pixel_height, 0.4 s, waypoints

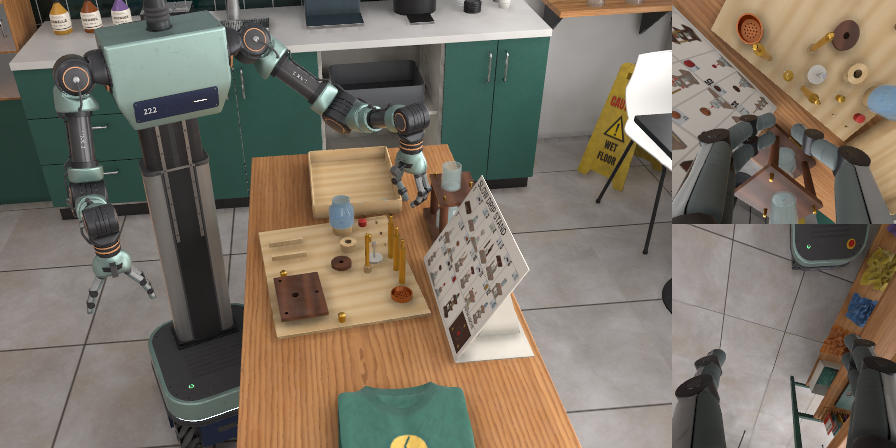R -575 1114 1381, 0 100 0, 91 0 41, 126, tips 0 -75 146, 12 74 147, -12 74 147. L 159 1012 1646, 1 100 0, -74 0 67, 16, tips 0 16 144, 12 -17 146, -12 -17 146. Base. Camera 1230, -2 55 83, 100 4 0

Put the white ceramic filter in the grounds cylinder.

R120299117500500500500 L376211178499508501506t500504502i500498501m500498501 B500500500
